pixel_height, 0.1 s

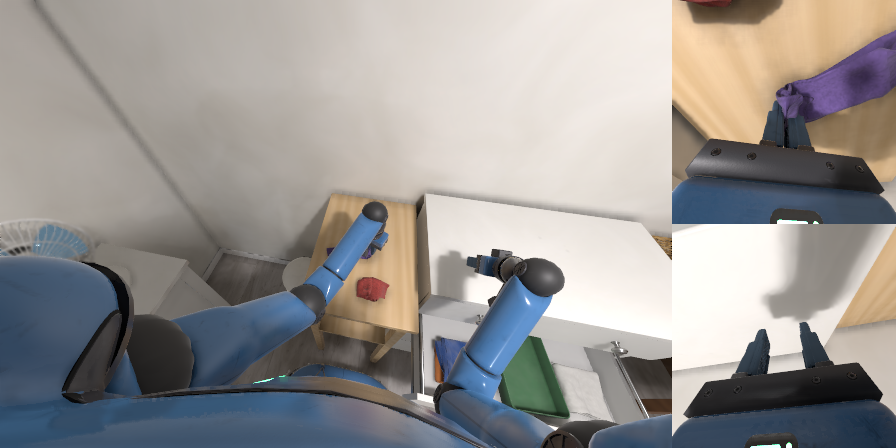R 430 597 324, 12 81 57, -98 0 21, 44. L 134 726 452, 8 99 6, -80 3 59, 9. Base. Head 11 52. Camera 1054, 0 78 62, 100 0 0

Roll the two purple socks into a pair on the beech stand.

R479262456 L370247335491498487496 B500500500
